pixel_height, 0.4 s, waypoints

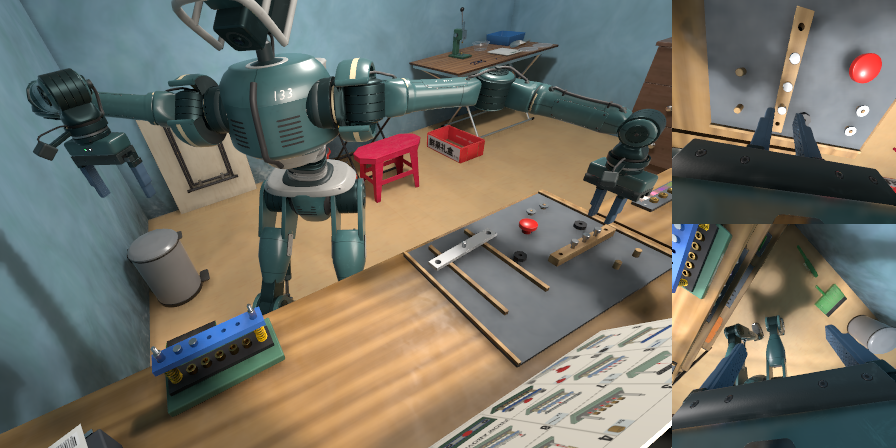R -493 313 606, 0 100 0, -98 0 20, 110. L 559 526 629, -1 100 0, -44 -1 90, 27. Base. Camera 623, -8 60 80, 99 13 0

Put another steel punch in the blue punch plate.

R125190310 L602219078500500499500 B500500500
